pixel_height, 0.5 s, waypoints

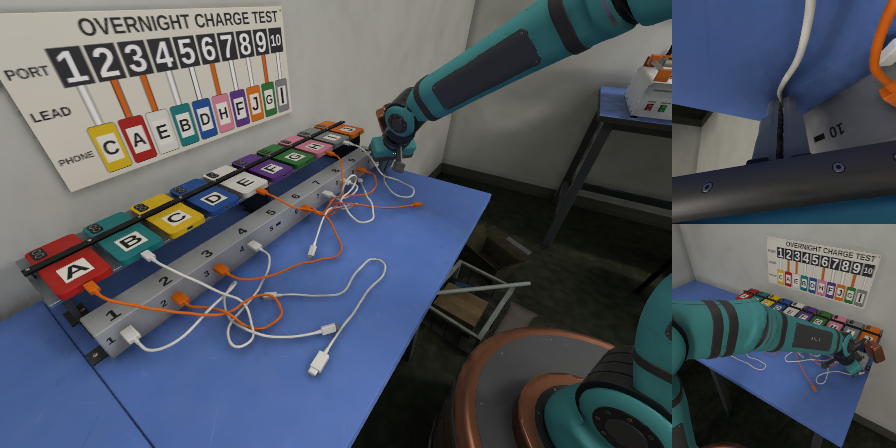R 130 388 796, -12 85 51, -97 0 -24, 3. Camera 403, -1 59 80, 100 2 0

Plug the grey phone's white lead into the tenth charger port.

R386168016495466498497
